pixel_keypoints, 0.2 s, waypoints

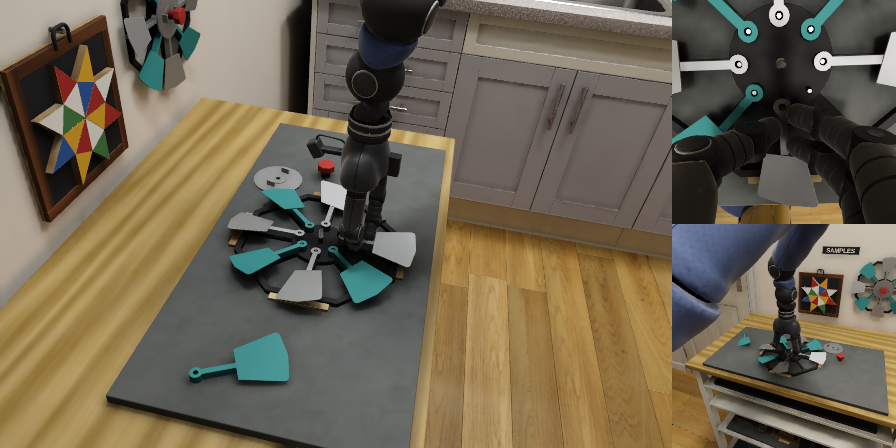R 34 15 893, -6 79 61, 30 -57 77, 3, tips 0 -13 176, 15 11 178, -15 13 178. Base. Camera 609, 7 -79 -61

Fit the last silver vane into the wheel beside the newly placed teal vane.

R528422504518522506521512502t500514494i500489496m500489496 B500500500
